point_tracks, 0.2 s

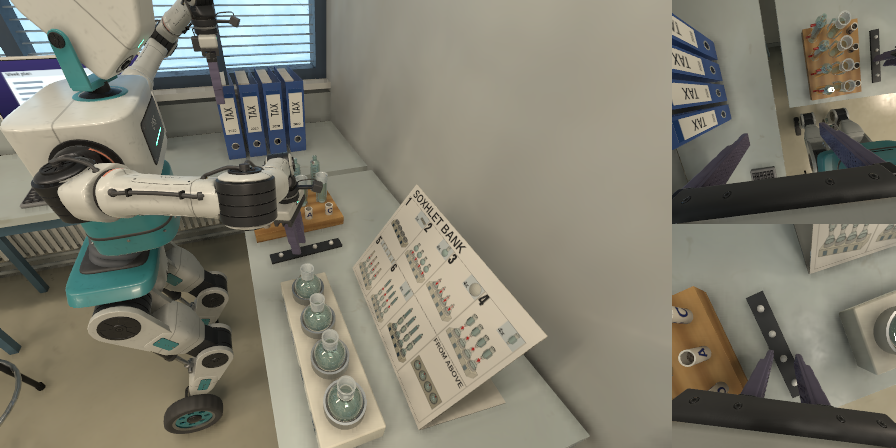R -110 61 921, 10 78 61, -20 62 -76, 38. L -374 -420 1003, -2 77 63, 32 61 -73, 128. Base. Camera 672, 2 -77 -63
0: (290.0, 210.7, 0.848)
1: (300.6, 237.1, 0.943)
2: (294.8, 250.4, 0.899)
10: (209.5, 50.1, 0.927)
11: (219.4, 99.5, 0.949)
12: (217.4, 85.5, 1.057)
base: (0.000, 0.000, 0.000)

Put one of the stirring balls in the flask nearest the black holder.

0: (290.2, 214.6, 0.856)
1: (300.7, 240.4, 0.952)
2: (295.0, 253.7, 0.908)
